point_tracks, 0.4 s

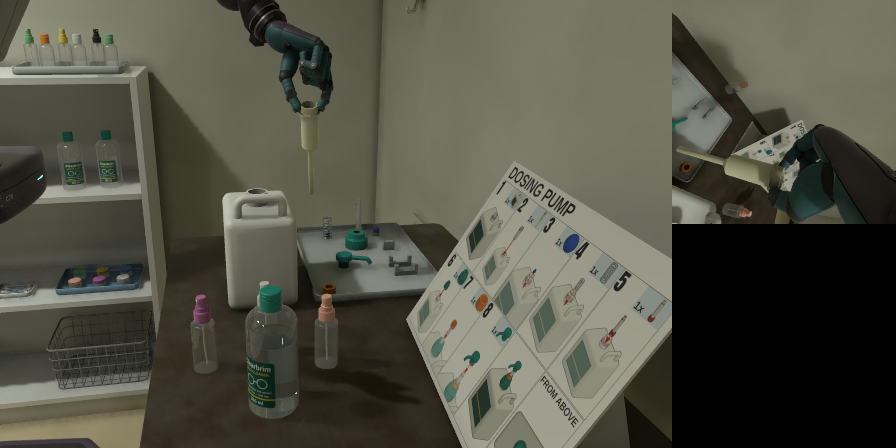R -42 -196 970, 7 98 -20, 100 -6 6, 13, tips 15 27 124, 15 64 125, 6 45 62, -10 43 56, -22 42 51. Base. Camera 475, 1 -94 -34
0: (304.9, 35.3, 0.994)
1: (298.9, 103.1, 0.970)
2: (319.0, 102.3, 0.971)
3: (0.015, 0.027, 0.124)
4: (0.015, 0.064, 0.125)
5: (0.006, 0.045, 0.062)
6: (-0.010, 0.043, 0.056)
7: (-0.022, 0.042, 0.051)
base: (0.000, 0.000, 0.000)

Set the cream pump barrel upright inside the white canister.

0: (267.2, 10.2, 1.005)
1: (257.7, 59.7, 0.940)
2: (270.4, 59.7, 0.941)
3: (0.016, 0.045, 0.118)
4: (0.018, 0.047, 0.119)
6: (-0.010, 0.043, 0.055)
